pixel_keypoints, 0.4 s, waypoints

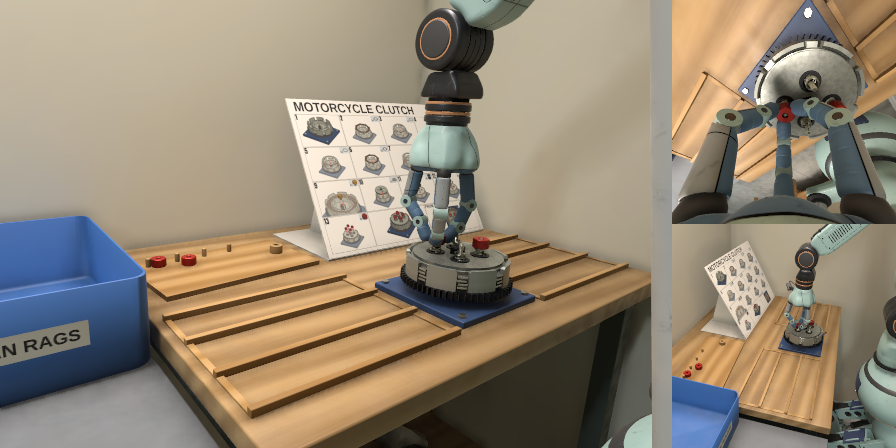R 140 14 668, -4 97 24, 77 18 -61, 14, tips 0 -15 146, 16 8 146, -11 6 145. Base. Camera 258, 4 -97 -24

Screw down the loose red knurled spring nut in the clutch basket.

R608381503584507496614512511t500495500i504502500m497502501 B500500500
